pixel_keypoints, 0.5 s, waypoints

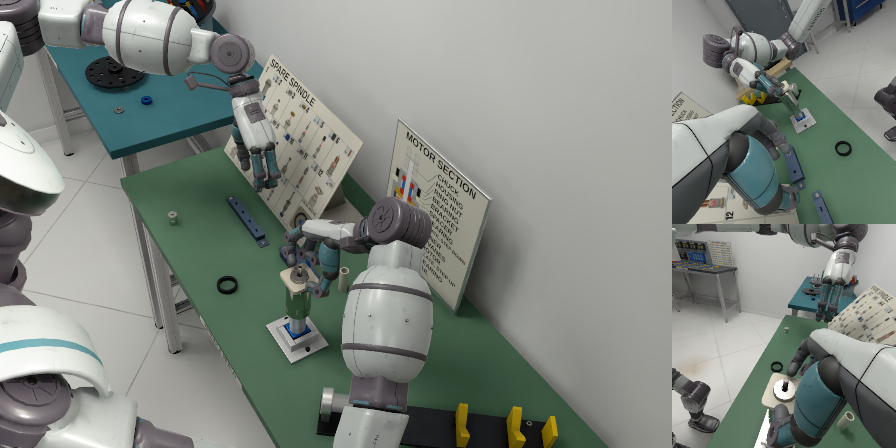R -68 102 1243, -44 78 45, -53 -63 57, 31, tips 24 23 136, 25 93 136, 9 56 79. L -176 -110 1407, -7 71 70, -56 -60 56, 54, tips 22 -21 153, 33 -95 155, 9 -95 155. Base. Camera 1143, 7 -71 -70

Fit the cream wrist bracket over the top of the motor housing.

R490511505469593509459574502t500506499i501495499m500499501 L418355500411410499425436501t500500500i500500500m500500500 B500500500
